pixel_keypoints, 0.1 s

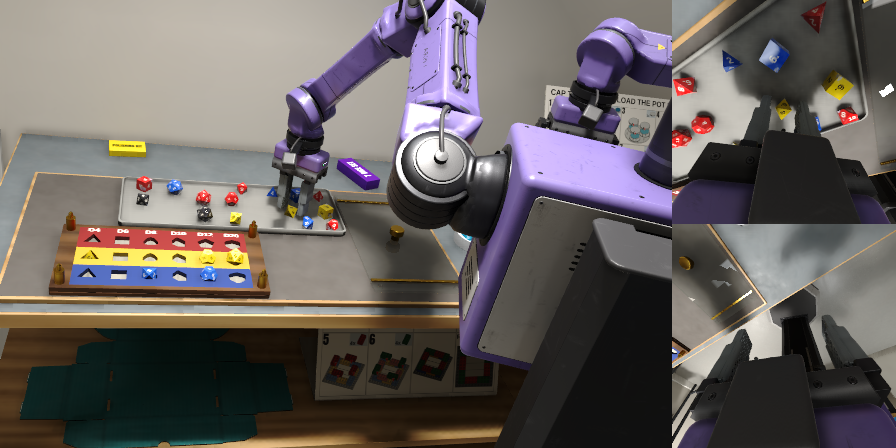R 365 -78 1074, -19 84 50, 97 24 -3, 94. L -84 -39 1291, -19 84 50, 89 36 -28, 34. Base. Camera 1519, 19 -84 -50

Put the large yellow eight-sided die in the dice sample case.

R749325500 L466387500464475502449464498 B500500500
